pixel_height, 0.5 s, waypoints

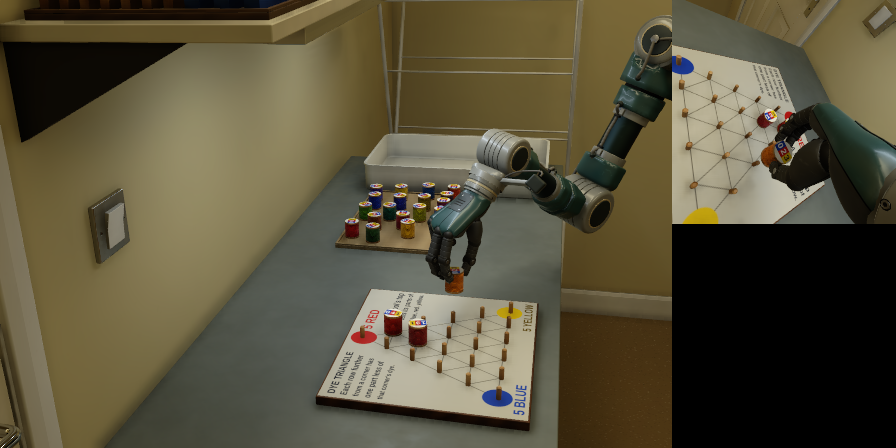R 186 591 1260, -5 100 -2, -85 -5 -53, 25, tips 15 27 124, 24 67 125, 6 67 125, -10 43 56, -22 42 51. Base. Camera 708, -1 37 93, 100 4 0

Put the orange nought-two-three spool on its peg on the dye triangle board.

R454283091500500500485t501513496i499493498m500494498r500500500l501499501 B500500500
